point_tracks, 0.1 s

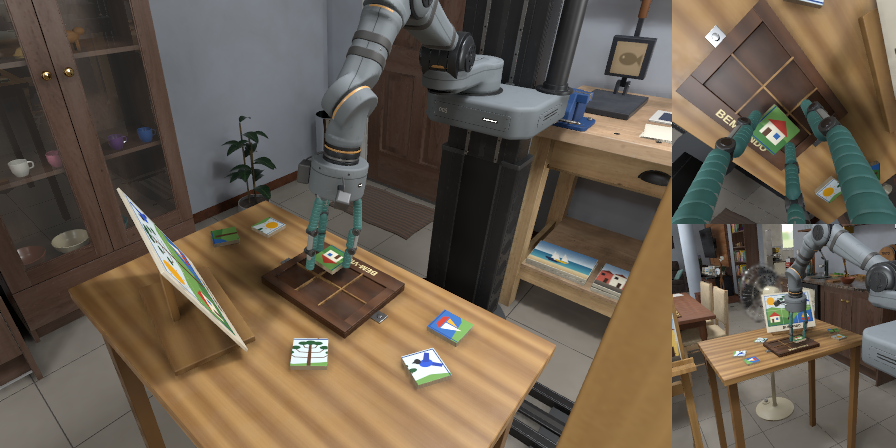R -20 62 855, -14 88 45, -67 25 -70, 68. Base. Camera 555, -1 -85 -52
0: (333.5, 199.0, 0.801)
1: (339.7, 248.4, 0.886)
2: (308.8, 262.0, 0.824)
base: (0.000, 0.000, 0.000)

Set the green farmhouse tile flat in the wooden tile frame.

0: (333.3, 198.8, 0.801)
1: (338.7, 248.7, 0.884)
2: (309.7, 261.4, 0.826)
base: (0.000, 0.048, 0.000)
